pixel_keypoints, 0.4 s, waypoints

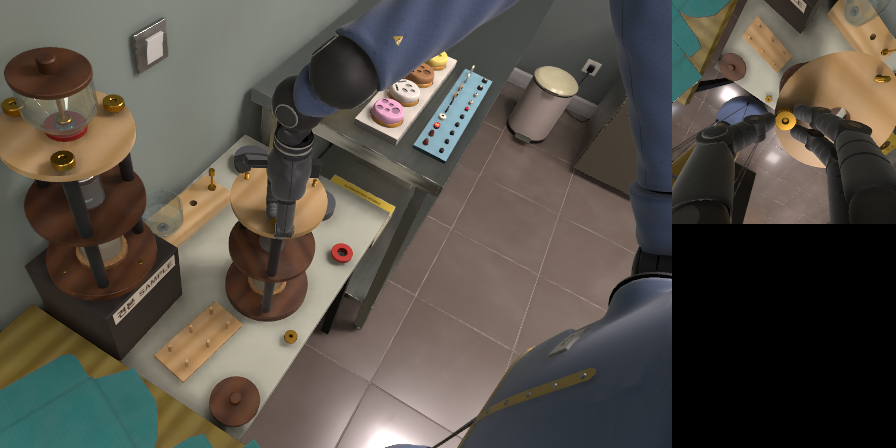R -99 -7 916, -19 61 77, -8 -79 61, 20, tips 0 -22 177, 15 21 177, -15 20 178. Camera 1816, 18 -61 -77

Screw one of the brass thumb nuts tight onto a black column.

R449425499437499505447487494t500505499i500499500m500498500
